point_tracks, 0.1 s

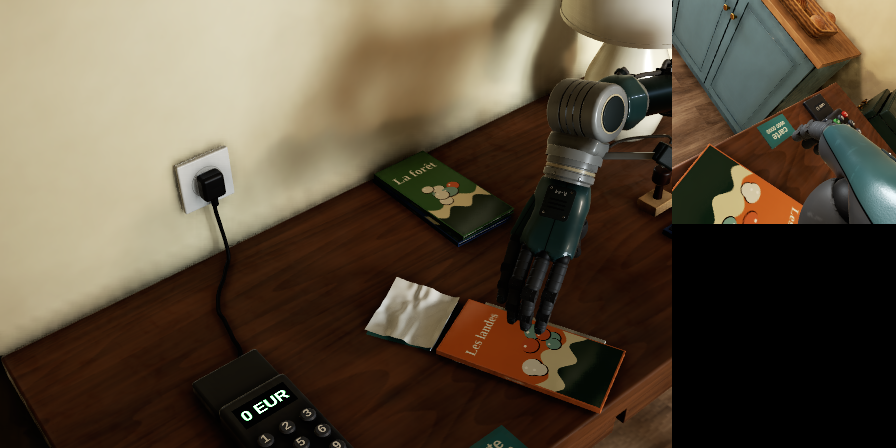R 270 81 1059, 6 79 61, -49 56 -67, 96, tips 15 -28 114, 21 121 115, 4 122 116, -13 122 112, -29 118 91. Camera 1758, -6 -78 -62
0: (564.1, 211.4, 0.986)
1: (569.2, 261.4, 1.098)
2: (538.5, 319.0, 1.021)
3: (0.015, -0.028, 0.114)
4: (0.021, 0.121, 0.115)
5: (0.004, 0.122, 0.116)
6: (-0.013, 0.122, 0.112)
7: (-0.029, 0.118, 0.091)

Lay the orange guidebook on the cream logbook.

0: (575.5, 188.8, 0.966)
1: (579.8, 242.0, 1.078)
2: (549.4, 299.4, 1.001)
